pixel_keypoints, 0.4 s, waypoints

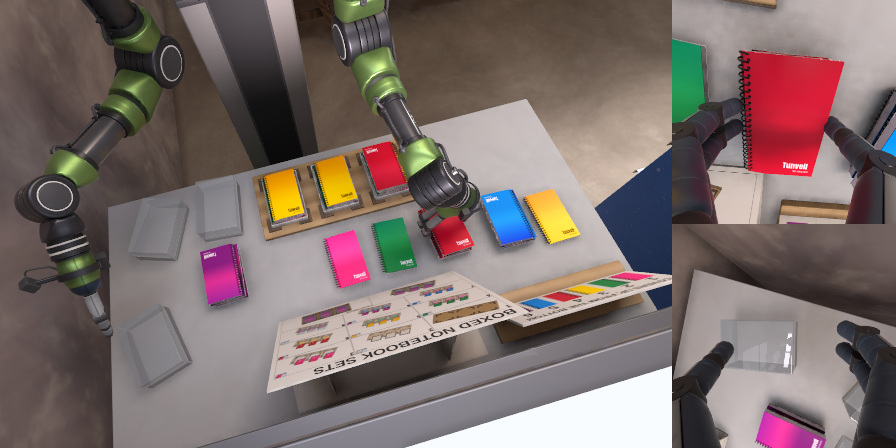R -465 162 747, -14 71 69, -60 -62 51, 102, tips 0 -60 146, 12 59 147, -12 59 146. L 260 -2 906, 6 41 91, 95 -30 7, 78, tips 0 47 145, 12 -48 147, -12 -48 147. Base. Camera 881, -6 -40 -91

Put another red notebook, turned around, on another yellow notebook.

R244564500272659498255587502t500500500i500500500m500500500 L610440453611471463585499445t500486499i500513500m500512500 B500500500
